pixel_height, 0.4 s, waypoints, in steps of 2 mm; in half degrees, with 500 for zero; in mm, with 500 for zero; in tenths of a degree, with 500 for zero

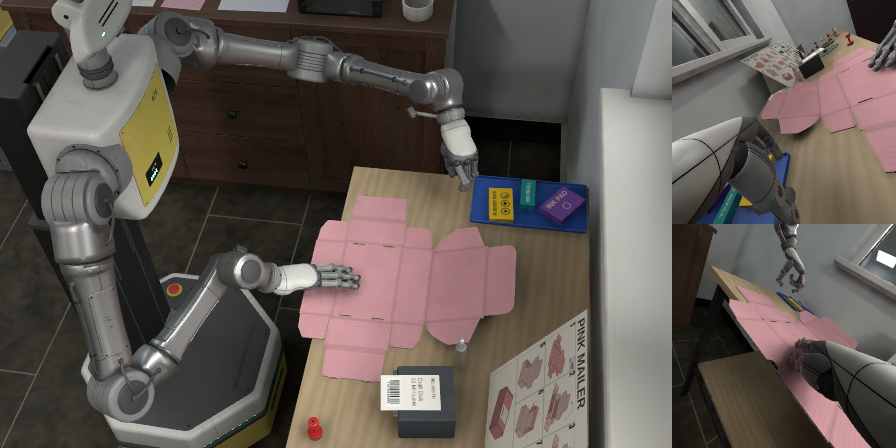R -157 1543 1112, 14 99 6, 94 -15 30, 38, tips 31 106 99, 29 155 105, 5 166 111, -19 156 105. L 196 1461 1371, 4 99 -15, -31 16 94, 26, tips 15 -21 122, 17 -80 123, 6 -47 80, -11 -44 72. Base. Camera 2259, -5 76 65, 100 6 0

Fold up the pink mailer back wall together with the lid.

R309300350496501507522t494477521i500500500m500500499r500500500 L457183397500500500500t500500500i500501500m500500499r500501500 B500500500
